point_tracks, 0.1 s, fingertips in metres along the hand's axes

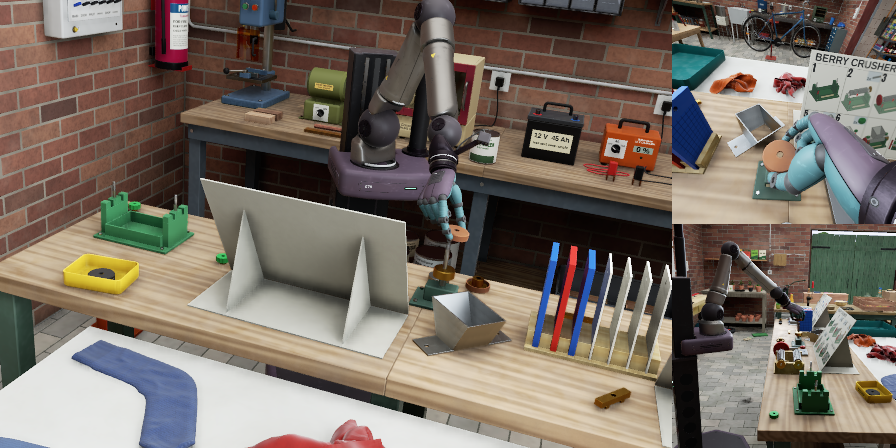R 253 15 1550, 30 95 7, -57 23 -79, 33, tips 15 13 125, 15 77 125, 6 45 63, -10 42 56, -22 42 51. Base. Camera 733, 9 -93 -37
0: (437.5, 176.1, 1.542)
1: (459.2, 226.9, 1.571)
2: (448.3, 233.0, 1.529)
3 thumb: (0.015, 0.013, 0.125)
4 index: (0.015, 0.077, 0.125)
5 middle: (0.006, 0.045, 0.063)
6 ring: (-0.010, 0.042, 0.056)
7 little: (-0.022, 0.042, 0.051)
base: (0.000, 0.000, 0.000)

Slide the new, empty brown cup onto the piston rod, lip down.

0: (427.1, 180.5, 1.548)
1: (451.8, 230.7, 1.564)
2: (443.5, 235.2, 1.535)
3 thumb: (0.015, 0.025, 0.123)
4 index: (0.016, 0.065, 0.123)
6 ring: (-0.011, 0.042, 0.056)
7 little: (-0.021, 0.042, 0.051)
base: (0.000, 0.000, 0.001)
